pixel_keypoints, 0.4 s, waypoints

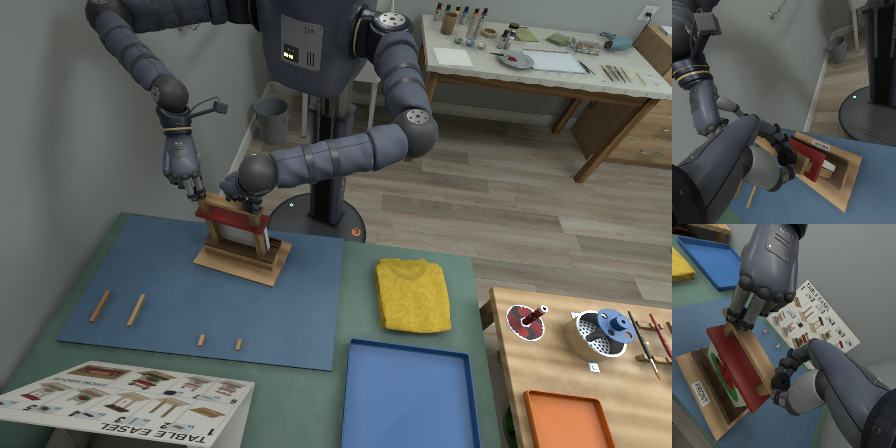R -341 -87 825, -7 60 80, 20 79 -58, 21, tips 15 28 124, 24 63 125, 6 65 125, -10 43 56, -22 42 51. L -206 -48 808, -7 60 80, 62 65 -44, 21, tips 15 -29 124, 24 -65 125, 6 -66 125, -10 -43 56, -22 -42 51. Base. Camera 922, 6 -60 -80

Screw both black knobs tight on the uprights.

R349391500368443493359452505t502515496i499493498m500493497r500500500l501499501 L408415500413475501417463498t501481494i498510497m500510496r500500500l501501501 B500500500
